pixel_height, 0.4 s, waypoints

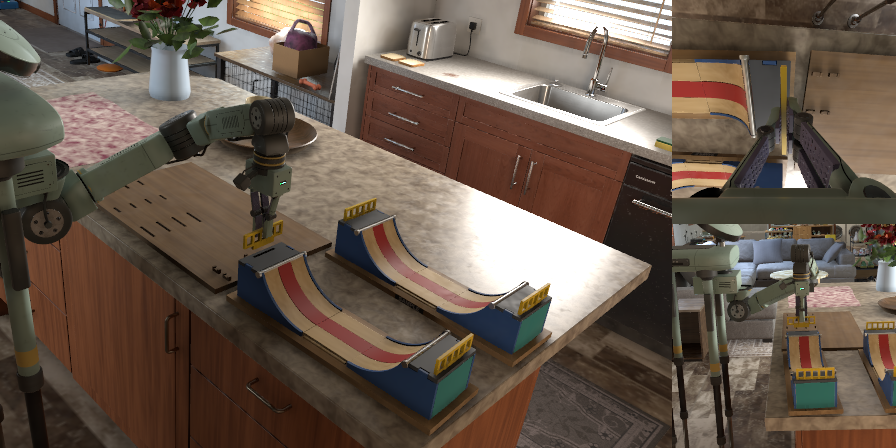R -79 677 1262, 0 100 0, -76 0 66, 5. Base. Camera 837, 5 46 89, 99 -10 0

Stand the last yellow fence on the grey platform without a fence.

R264232149500501500495 B500500500
